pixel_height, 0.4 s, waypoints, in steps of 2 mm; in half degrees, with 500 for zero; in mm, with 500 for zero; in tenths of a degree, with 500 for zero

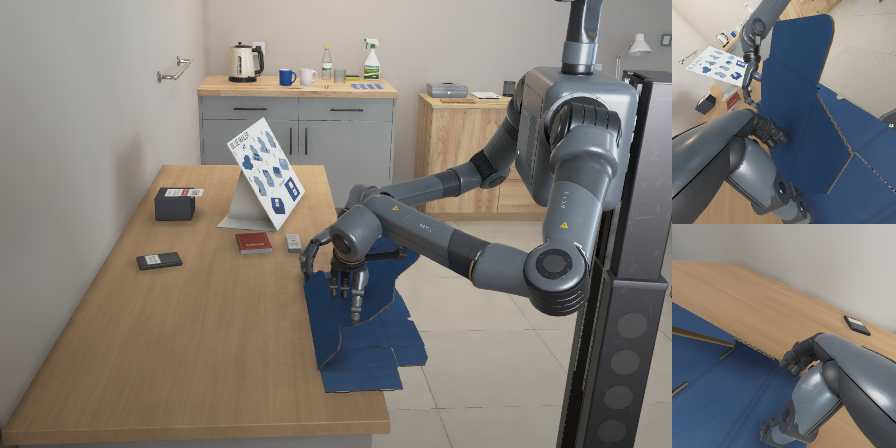R -6 696 1585, 1 94 -34, -97 -8 -24, 72, tips 17 2 123, 28 90 125, 6 91 124, -17 92 120. L 49 611 1237, -1 100 1, 7 1 -100, 85, tips 17 5 124, 28 -94 126, 6 -99 125, -17 -99 121. Base. Camera 1519, 1 34 94, 100 -3 0

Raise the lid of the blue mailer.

R327278403499500496499t500502500i500499500m500500500r500500501 L319302468500497499483t500484502i500506500m500507500r500505500 B500500500
